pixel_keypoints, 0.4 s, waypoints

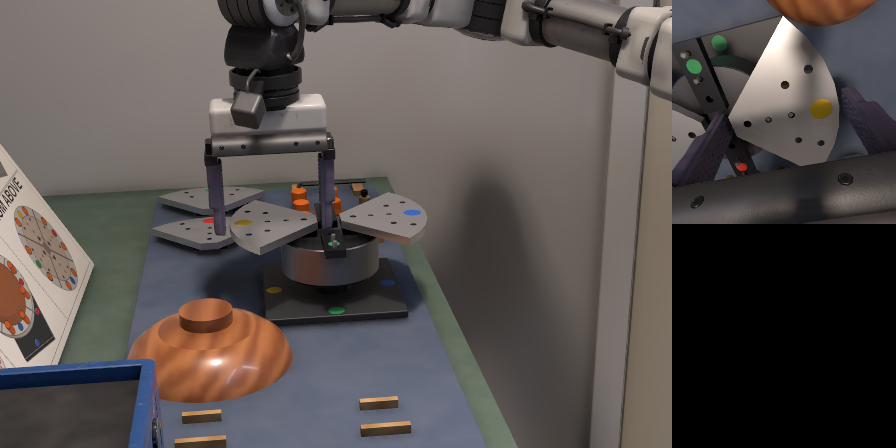R -63 -6 1022, 3 94 34, -99 6 -8, 95. Camera 446, -3 -94 -35

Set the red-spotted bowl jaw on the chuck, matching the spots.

R429299498494469498376478500
